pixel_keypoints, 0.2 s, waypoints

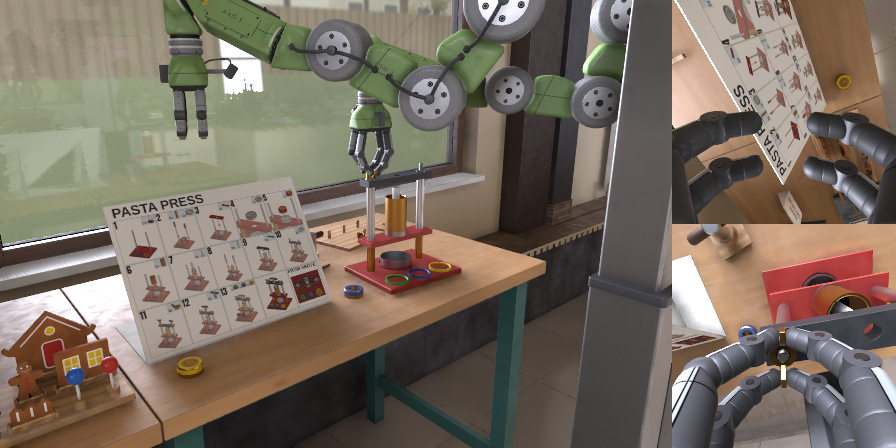R 83 -131 1263, 2 96 29, 91 -14 40, 1, tips 18 -9 147, 18 8 147, -18 8 147, -18 -9 146. L -269 -160 1005, 1 96 27, 24 26 -94, 29, tips 19 23 131, 18 -23 131, -18 -23 131, -18 23 130. Base. Camera 509, -2 -96 -28

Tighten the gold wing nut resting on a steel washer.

R534339500t500521487i500468480m500468480r500532481 L352272500357374497358369502i500500500m500501500r500500500 B501500500
